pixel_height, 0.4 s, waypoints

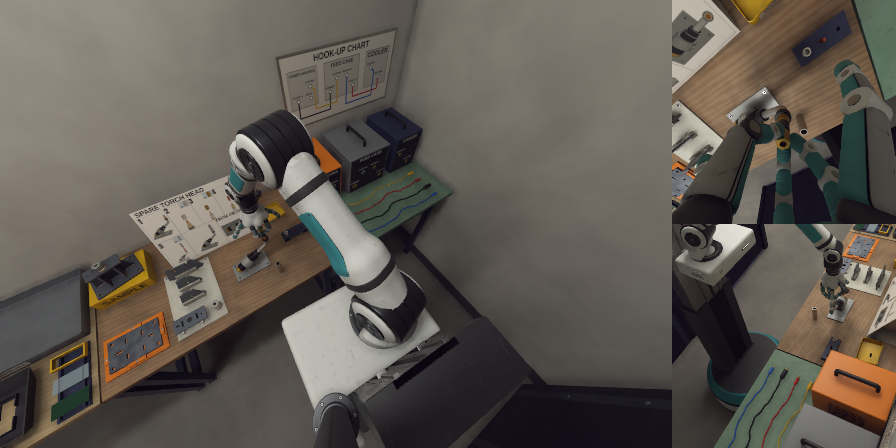R -303 786 496, 1 100 0, 57 0 -82, 10, tips 0 -12 146, 89 -29 145, 7 10 146, -9 12 146, -100 -32 140. Base. Camera 1006, 0 83 56, 100 0 0

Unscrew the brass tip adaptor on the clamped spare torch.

R260229220500503501503t500499500i501500500m500501500r499501500l500500500 B501500500
